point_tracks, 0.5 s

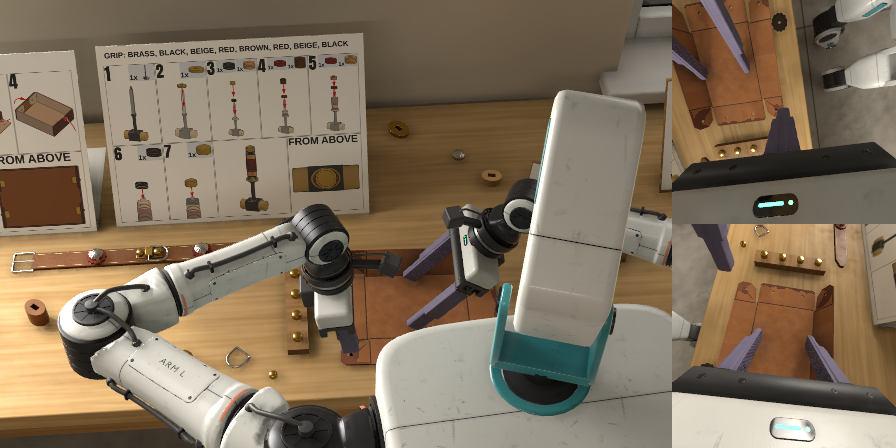R 123 113 1702, -56 54 63, -2 -77 64, 81. L 20 173 1596, 16 62 77, 2 78 -63, 0. Base. Camera 1407, -2 -64 -77
0: (463.7, 256.1, 1.627)
1: (416.8, 323.4, 1.670)
2: (412.3, 270.1, 1.734)
10: (335.5, 295.1, 1.504)
11: (348.9, 347.9, 1.590)
12: (348.5, 336.3, 1.603)
base: (0.000, 0.000, 0.000)

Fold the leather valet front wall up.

0: (463.4, 259.3, 1.632)
1: (416.6, 326.2, 1.675)
2: (412.3, 273.0, 1.740)
10: (333.8, 304.8, 1.502)
11: (347.2, 357.8, 1.587)
12: (346.8, 346.1, 1.600)
